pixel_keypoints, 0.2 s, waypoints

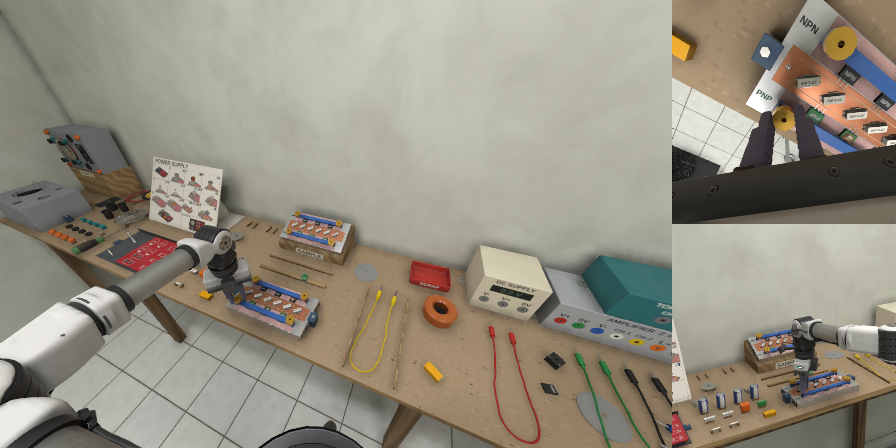R -294 219 670, 0 81 59, 91 -25 34, 22. Base. Camera 632, 0 -81 -59

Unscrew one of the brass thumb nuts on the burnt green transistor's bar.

R390566499398611500405605498 B500500500
